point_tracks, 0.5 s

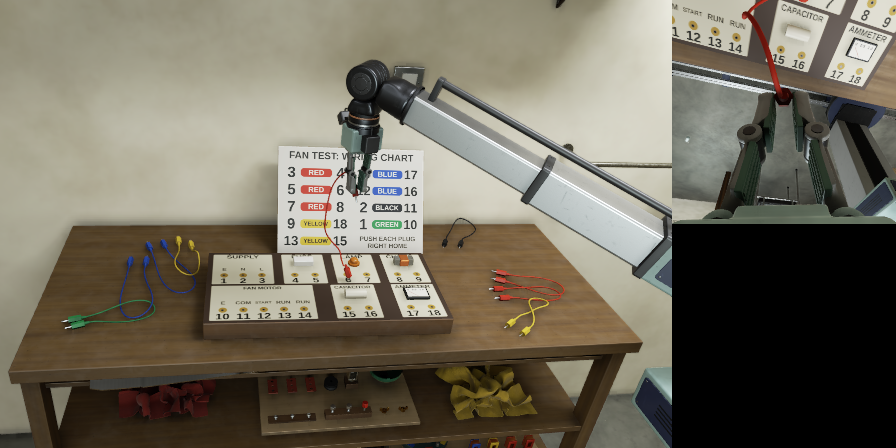R 44 -85 1258, -8 87 48, 90 -15 42, 14. Base. Camera 884, 9 -87 -49
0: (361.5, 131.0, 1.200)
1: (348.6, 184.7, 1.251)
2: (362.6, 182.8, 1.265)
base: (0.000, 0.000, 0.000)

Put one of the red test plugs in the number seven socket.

0: (338.8, 179.5, 1.221)
1: (330.8, 231.0, 1.271)
2: (338.1, 228.7, 1.282)
